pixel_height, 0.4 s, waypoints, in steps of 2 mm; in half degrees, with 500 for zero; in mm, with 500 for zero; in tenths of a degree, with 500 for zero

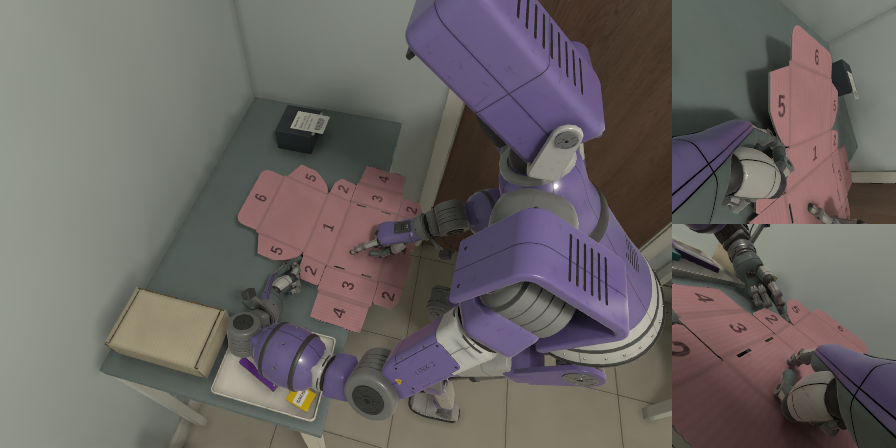R 112 954 551, -25 97 1, -96 -25 9, 0, tips 33 78 95, 29 124 115, 5 40 64, -10 38 59. L -68 889 467, 88 6 48, 43 -57 -70, 0, tips 32 -78 95, 28 -112 121, 6 -40 64, -10 -37 58. Base. Camera 1670, 0 83 56, 100 1 0

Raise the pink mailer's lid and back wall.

R381255353501499495500t500500501i501469511m500500500r500500501 L313273393523524545500t500500499i505501500m500500500r500500500 B500500500
